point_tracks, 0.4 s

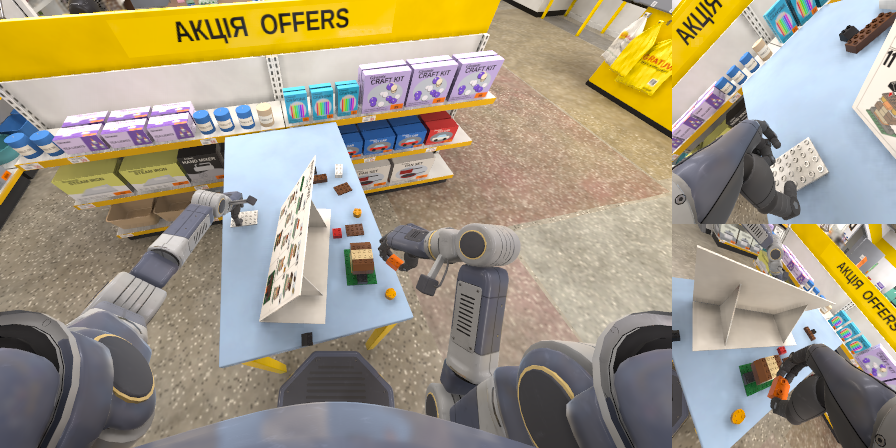R 143 90 589, 0 56 83, -70 -59 40, 27, tips 15 26 125, 24 68 125, 6 68 124, -10 43 56, -22 42 51. L -344 -35 891, 0 55 83, 15 82 -55, 34, tips 15 -13 109, 15 -80 110, 6 -44 74, -10 -40 66, -21 -39 60. Base. Head 0 56. Camera 1512, 0 -56 -83
0: (406.2, 234.3, 0.489)
1: (401.8, 266.4, 0.579)
2: (386.4, 253.9, 0.598)
3: (0.015, 0.026, 0.125)
4: (0.024, 0.068, 0.125)
5: (0.006, 0.068, 0.124)
6: (-0.010, 0.043, 0.056)
7: (-0.022, 0.042, 0.051)
10: (229.3, 191.7, 0.792)
11: (240.5, 219.4, 0.877)
12: (241.5, 207.6, 0.906)
13: (0.015, -0.013, 0.109)
14: (0.015, -0.080, 0.110)
15: (0.006, -0.044, 0.074)
16: (-0.010, -0.040, 0.066)
17: (-0.021, -0.039, 0.060)
base: (0.000, 0.000, 0.000)
head: (0.001, 0.977)

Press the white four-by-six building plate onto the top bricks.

0: (406.2, 234.3, 0.489)
1: (399.3, 264.4, 0.582)
2: (388.7, 255.8, 0.595)
3: (0.016, 0.042, 0.120)
4: (0.024, 0.061, 0.123)
5: (0.006, 0.061, 0.122)
6: (-0.011, 0.043, 0.056)
7: (-0.021, 0.041, 0.051)
10: (232.2, 197.7, 0.816)
11: (243.0, 223.8, 0.901)
12: (243.8, 213.0, 0.929)
13: (0.016, -0.017, 0.107)
14: (0.016, -0.076, 0.108)
15: (0.006, -0.043, 0.074)
17: (-0.020, -0.039, 0.059)
